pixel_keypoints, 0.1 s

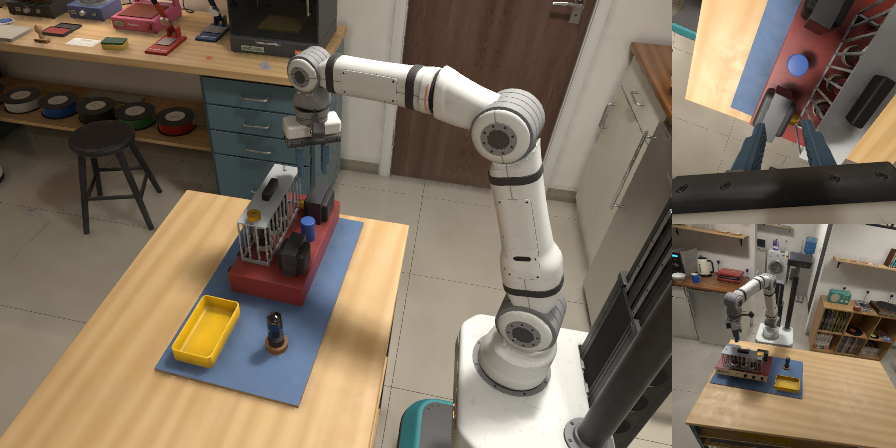R -50 -118 1109, -2 76 65, -97 16 -21, 40. Base. Camera 1698, 2 -76 -65

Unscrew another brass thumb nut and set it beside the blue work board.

R470344489486418486455421493 B500500500
